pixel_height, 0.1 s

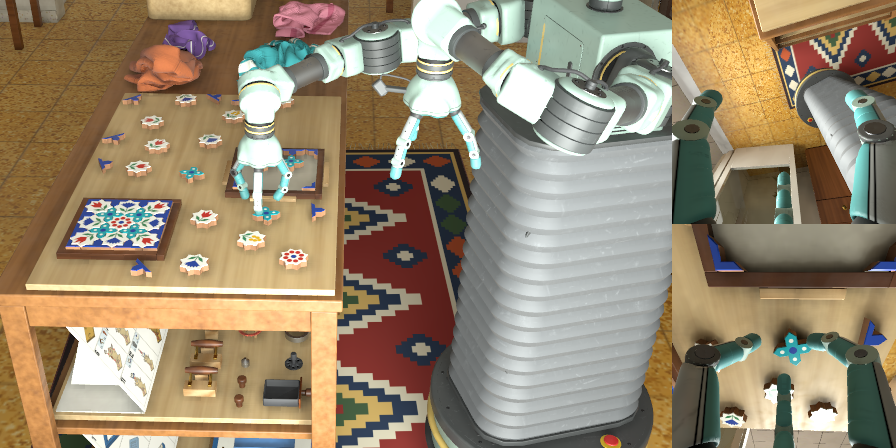R -147 960 1591, -3 100 -1, 86 2 -51, 60, tips 0 -38 147, 33 19 146, -32 19 147. L 165 729 1357, 0 100 0, -26 0 97, 142, tips 0 82 147, 71 -41 147, -71 -41 147. Base. Camera 1018, 1 54 84, 100 -1 0

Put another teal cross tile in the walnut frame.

R260201050500506500500t500500500i500500500m500500500 L427154289500500500500 B500500500
